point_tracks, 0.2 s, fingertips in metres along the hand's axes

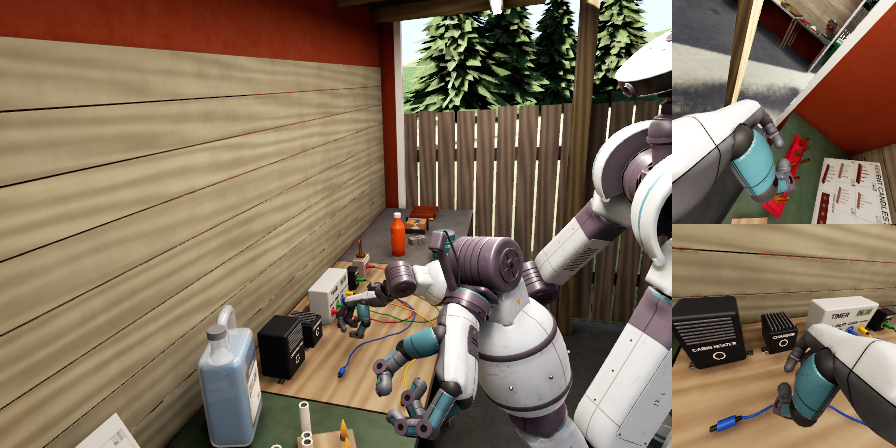R 36 343 1407, -31 95 2, -57 -20 80, 10, tips 24 37 133, 26 79 135, 9 54 93. L 62 241 597, -80 58 14, -28 -57 77, 10, tips 24 -37 133, 26 -80 135, 9 -54 92. Base. Camera 1599, -7 -96 -28
0: (358.7, 297.2, 1.404)
1: (349.7, 336.0, 1.395)
2: (344.0, 332.1, 1.419)
3 thumb: (0.024, 0.037, 0.133)
4 index: (0.026, 0.079, 0.135)
5 middle: (0.009, 0.054, 0.093)
10: (459.3, 356.8, 0.581)
11: (378.6, 396.5, 0.609)
12: (386.8, 416.5, 0.586)
13 thumb: (0.024, -0.037, 0.133)
14 index: (0.026, -0.080, 0.135)
15 middle: (0.009, -0.054, 0.092)
base: (0.000, 0.000, 0.000)

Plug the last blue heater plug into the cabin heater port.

0: (356.3, 302.4, 1.385)
1: (349.8, 342.6, 1.369)
2: (342.6, 339.4, 1.390)
4 index: (0.027, 0.079, 0.135)
10: (459.3, 356.4, 0.581)
11: (378.4, 395.9, 0.609)
12: (386.8, 416.2, 0.586)
13 thumb: (0.024, -0.036, 0.134)
